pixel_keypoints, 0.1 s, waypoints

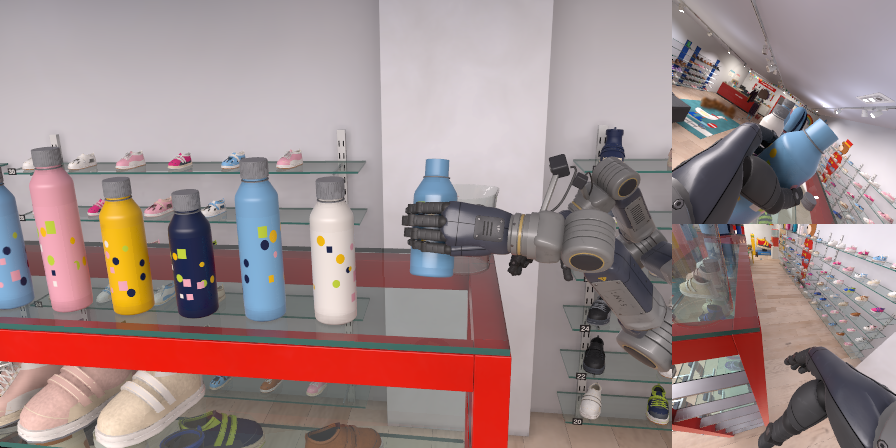R 416 98 1229, -22 96 -15, -72 -6 69, 96, tips 15 -12 123, 21 106 124, 4 106 125, -13 107 122, -28 104 102. L 142 -12 936, -51 -3 86, 85 12 51, 48, tips 17 -13 124, 20 -76 125, 3 -76 125, -13 -76 122, -28 -79 109. Camera 1888, -4 -96 -28

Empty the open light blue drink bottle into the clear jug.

R711486500729575500675565500 L645458510603480503576465513t498468493i500520496m500508498r500504499l501503500
